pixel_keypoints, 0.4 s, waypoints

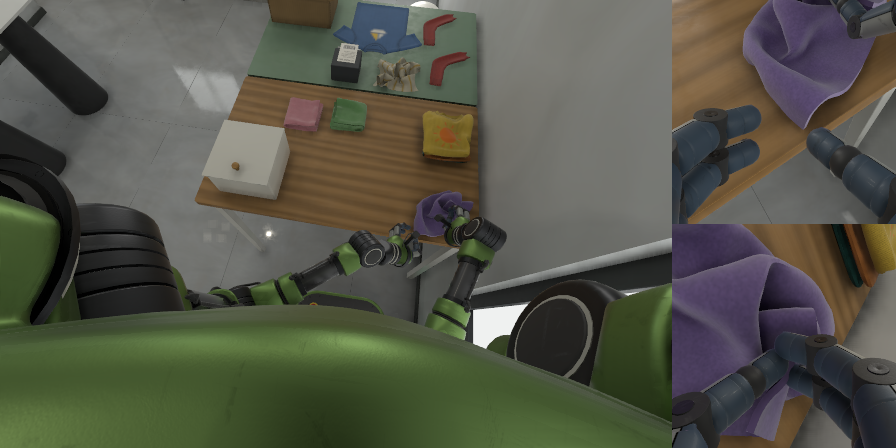R 393 -36 884, 24 -51 83, 43 -71 -56, 0, tips 0 -6 146, 12 3 146, -12 7 148. L 236 37 841, 50 -35 79, 67 73 -10, 27, tips 0 22 145, 12 -22 146, -12 -22 147. Base. Camera 871, 0 -36 -93

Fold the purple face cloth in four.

R620512501t500530479i500476486m500472484 L561540500578526499566506501t500500500i500500500m500500500 B500500500
